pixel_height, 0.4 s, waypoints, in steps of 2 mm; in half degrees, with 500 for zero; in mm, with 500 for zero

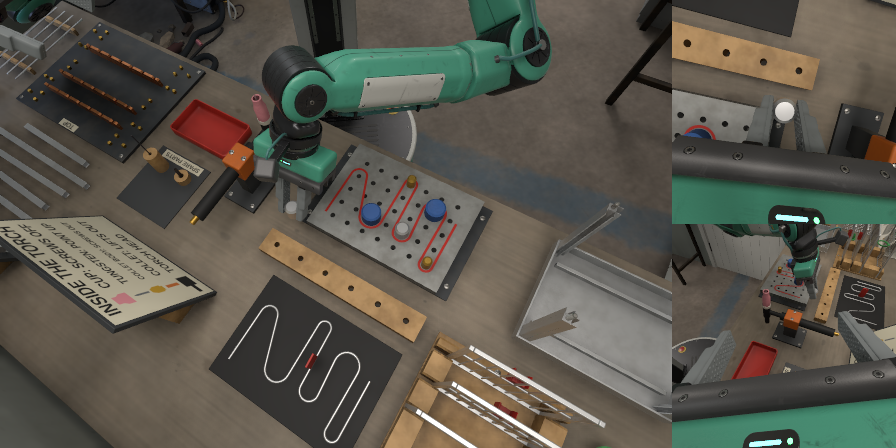R -388 324 436, 86 46 -22, -12 -22 -97, 110. L -118 547 264, -19 92 -35, -88 0 48, 23. Camera 1454, -8 92 39, 100 9 0

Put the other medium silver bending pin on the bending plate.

R059021565500500500500 L345165453501487499477
